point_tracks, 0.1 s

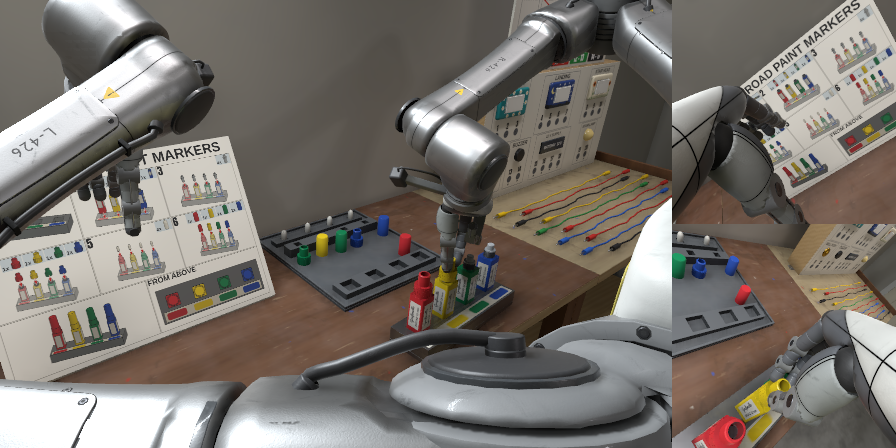R 179 57 795, -4 90 44, 38 -39 84, 9, tips 17 39 134, 25 64 135, 6 64 135, -11 45 61. L -258 -23 610, -3 90 44, 61 36 -70, 104, tips 9 10 133, 25 -112 135, 7 -113 135, -11 -113 131. Base. Camera 530, 3 -90 -44
0: (459.9, 188.2, 0.742)
1: (446.4, 263.1, 0.782)
2: (450.1, 254.8, 0.807)
3: (0.017, 0.039, 0.134)
4: (0.025, 0.064, 0.135)
5: (0.006, 0.064, 0.135)
6: (-0.011, 0.045, 0.061)
10: (104.2, 104.6, 0.557)
11: (138.5, 222.5, 0.566)
12: (106.2, 187.9, 0.653)
13: (0.009, 0.010, 0.133)
14: (0.025, -0.112, 0.135)
15: (0.007, -0.113, 0.135)
16: (-0.011, -0.113, 0.131)
base: (0.000, 0.000, 0.000)

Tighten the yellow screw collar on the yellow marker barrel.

0: (459.0, 188.6, 0.742)
1: (443.9, 261.1, 0.789)
2: (452.2, 257.3, 0.801)
3: (0.018, 0.054, 0.128)
4: (0.024, 0.055, 0.132)
5: (0.006, 0.057, 0.131)
6: (-0.011, 0.047, 0.060)
10: (104.3, 104.8, 0.557)
11: (138.6, 222.7, 0.566)
12: (106.2, 188.0, 0.653)
